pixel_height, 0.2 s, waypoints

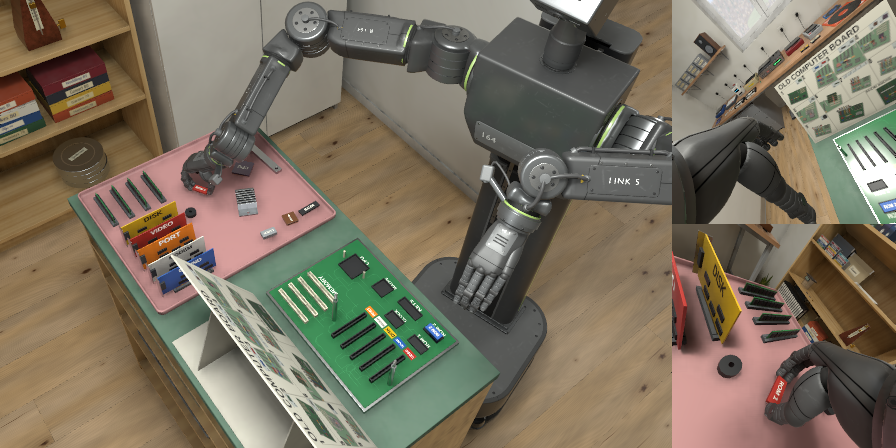R -265 1174 1045, 0 100 0, -93 0 38, 34, tips 12 16 104, 20 62 106, 5 62 106, -8 35 51, -18 33 46. L 263 872 597, 0 100 0, 61 0 79, 81, tips 13 10 103, 18 -89 104, 3 -90 105, -11 -90 102, -24 -88 86. Base. Camera 1202, 3 78 63, 100 -4 0

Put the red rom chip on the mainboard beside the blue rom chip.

R214191050500487500485t501506499i500497500m500497499r500500500l500500500 L476279330500500500500 B500500500
